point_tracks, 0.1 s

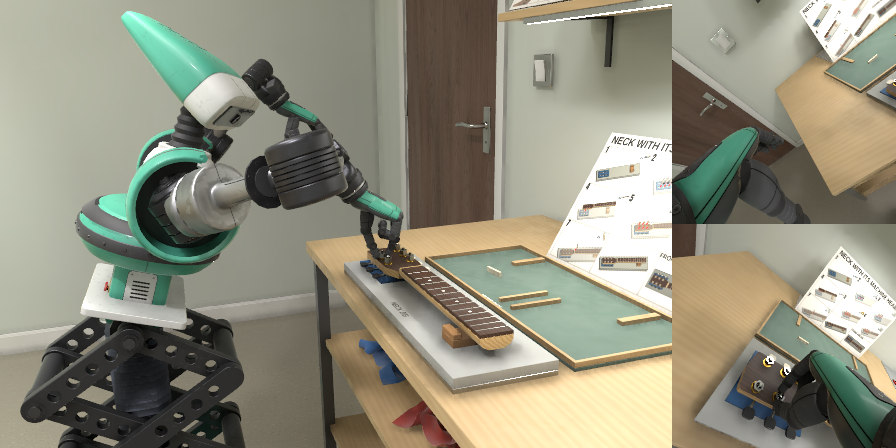R 93 55 1256, 4 97 26, 98 -9 17, 2, tips 14 34 124, 16 58 125, 7 45 63, -10 43 56, -22 42 50. L -73 -173 1542, 4 97 25, -96 11 -24, 96, tips 15 12 123, 21 -106 124, 4 -106 125, -13 -107 122, -28 -104 102. Base. Camera 432, -5 -97 -25
0: (380.2, 192.1, 1.225)
1: (376.0, 250.9, 1.254)
2: (386.7, 249.9, 1.258)
3: (0.014, 0.034, 0.124)
4: (0.016, 0.058, 0.125)
5: (0.007, 0.045, 0.063)
6: (-0.010, 0.043, 0.056)
7: (-0.022, 0.042, 0.050)
10: (302.6, 103.6, 1.512)
11: (282.2, 154.8, 1.528)
12: (328.1, 151.1, 1.556)
13: (0.015, 0.012, 0.123)
14: (0.021, -0.106, 0.124)
15: (0.004, -0.106, 0.125)
16: (-0.013, -0.107, 0.122)
17: (-0.028, -0.104, 0.102)
base: (0.000, 0.000, 0.000)

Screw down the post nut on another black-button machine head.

0: (380.6, 191.7, 1.226)
1: (377.2, 249.8, 1.259)
2: (386.8, 250.4, 1.252)
3: (0.017, 0.049, 0.119)
4: (0.018, 0.046, 0.121)
6: (-0.011, 0.043, 0.055)
10: (302.6, 103.5, 1.512)
11: (282.3, 154.7, 1.528)
12: (328.2, 150.9, 1.556)
